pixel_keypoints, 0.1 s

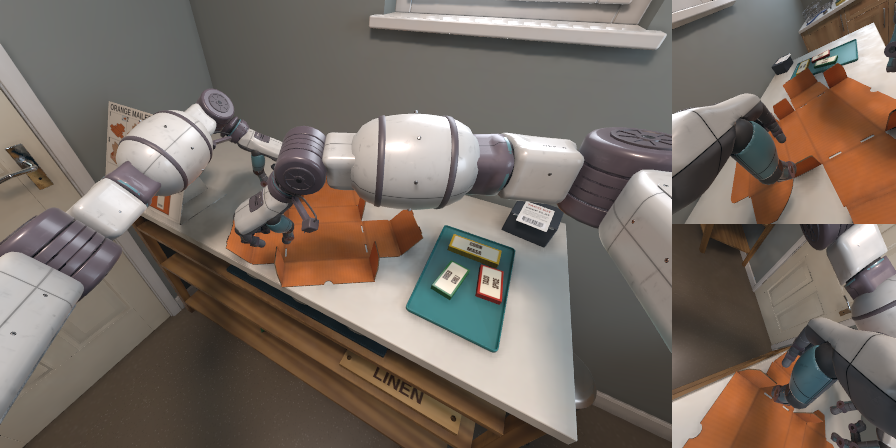R -146 37 635, 9 47 88, -99 13 3, 23, tips 22 27 153, 22 86 155, 9 55 93. L -161 -116 817, 13 73 67, -99 14 3, 23, tips 21 -27 153, 23 -87 155, 8 -54 93. Base. Head -2 42. Camera 1466, 0 -75 -67

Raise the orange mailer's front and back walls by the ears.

R418490513442526512429528511t501511498i502488497m500500496 L434389509439445508451443508t500499500i500501500m500499500 B500500500
